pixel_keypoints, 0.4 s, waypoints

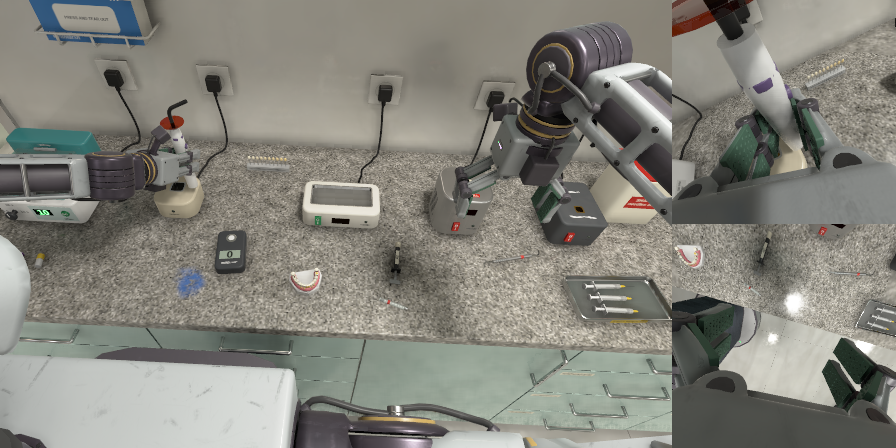R 249 -24 588, -4 65 76, 100 6 1, 112. L -343 -148 879, 20 -28 94, 97 22 -14, 24. Camera 743, 4 -65 -76

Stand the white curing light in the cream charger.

R693382501618472501703479501 L308418493349408495337405493
